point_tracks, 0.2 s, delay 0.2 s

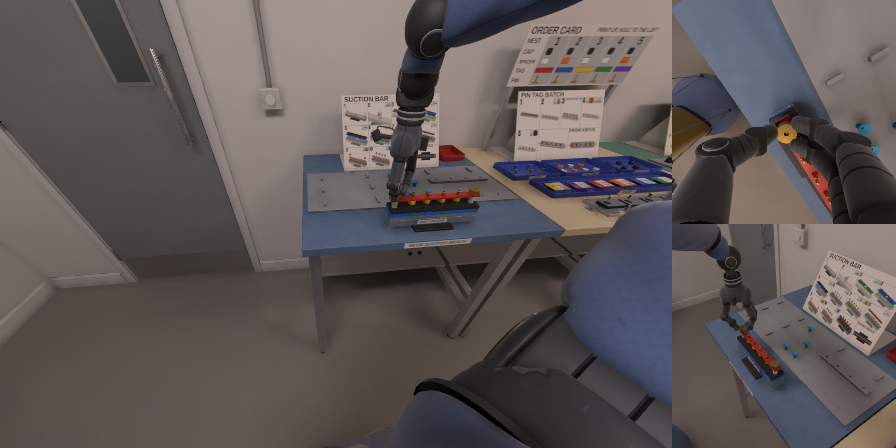R 168 -91 622, 1 78 63, 46 -56 69, 15, tips 0 -19 177, 15 19 177, -15 19 177. Base. Camera 429, 0 -78 -63
0: (404.0, 146.7, 0.547)
1: (394.2, 193.0, 0.610)
2: (397.8, 187.1, 0.635)
3: (0.000, -0.019, 0.177)
4: (0.015, 0.019, 0.177)
5: (-0.015, 0.019, 0.177)
base: (0.000, 0.000, 0.000)

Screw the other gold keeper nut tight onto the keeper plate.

0: (403.5, 146.7, 0.549)
1: (393.5, 191.2, 0.619)
2: (397.9, 188.7, 0.629)
3: (0.000, -0.009, 0.173)
4: (0.015, 0.012, 0.174)
5: (-0.015, 0.014, 0.176)
